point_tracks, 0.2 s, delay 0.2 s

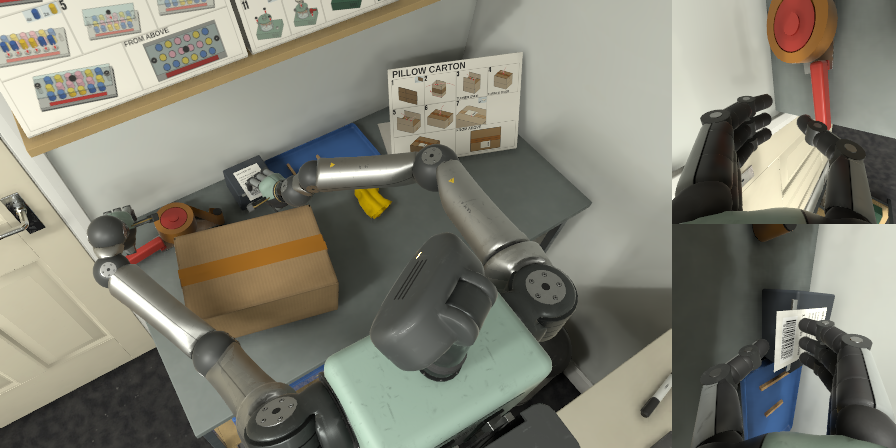R -207 -91 1472, -48 -5 87, -48 -82 -31, 34, tips 0 -27 145, 23 25 146, 0 25 146, -23 25 146. L -528 15 1326, -21 -2 98, 30 95 8, 29, tips 0 24 145, 23 -22 147, 0 -23 146, -23 -22 147. Camera 1258, 1 -56 -83
0: (277.9, 190.3, 1.367)
1: (266.4, 198.7, 1.480)
2: (256.2, 182.4, 1.463)
3: (0.000, -0.027, 0.145)
4: (0.023, 0.025, 0.146)
5: (0.000, 0.025, 0.146)
6: (-0.023, 0.025, 0.146)
10: (116.8, 230.7, 1.209)
11: (129.3, 238.3, 1.328)
12: (122.8, 219.7, 1.324)
13: (0.000, 0.024, 0.145)
14: (0.023, -0.022, 0.147)
15: (0.000, -0.023, 0.146)
16: (-0.023, -0.022, 0.147)

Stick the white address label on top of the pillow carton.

0: (277.8, 190.2, 1.367)
1: (266.4, 198.8, 1.481)
2: (256.0, 182.3, 1.464)
4: (0.023, 0.026, 0.146)
5: (0.000, 0.026, 0.146)
6: (-0.023, 0.026, 0.147)
10: (117.0, 230.3, 1.208)
11: (128.0, 234.5, 1.327)
12: (123.5, 221.1, 1.323)
13: (0.000, 0.016, 0.145)
14: (0.023, -0.013, 0.147)
15: (0.000, -0.015, 0.146)
16: (-0.023, -0.013, 0.147)
